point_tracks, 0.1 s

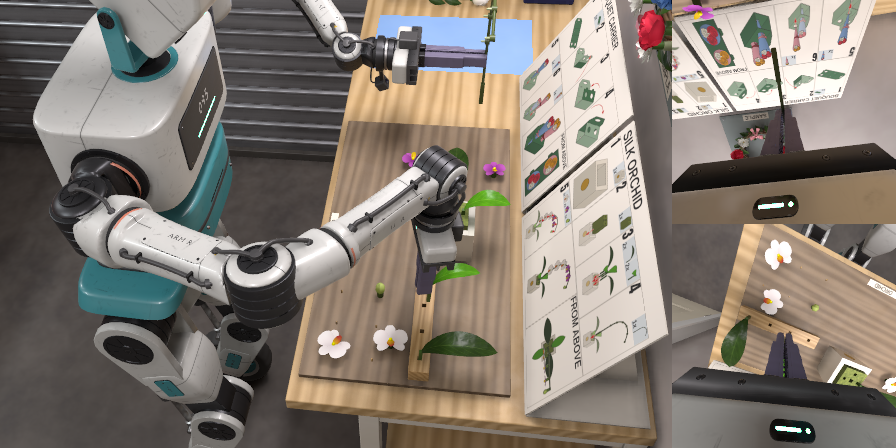R 143 98 1264, 0 65 76, -11 -75 65, 3. L 280 -321 1500, 99 8 -14, 15 -74 65, 4. Base. Camera 1149, -6 -66 -75
0: (429.3, 236.2, 1.173)
1: (424.1, 288.8, 1.257)
2: (421.5, 277.5, 1.272)
10: (417.4, 54.4, 1.516)
11: (479.7, 53.7, 1.508)
12: (479.3, 61.3, 1.492)
base: (0.000, 0.000, 0.000)

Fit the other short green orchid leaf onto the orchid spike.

0: (434.4, 215.7, 1.184)
1: (431.2, 268.0, 1.269)
2: (425.0, 259.4, 1.281)
10: (417.4, 54.4, 1.516)
11: (479.6, 54.3, 1.506)
12: (479.3, 60.5, 1.493)
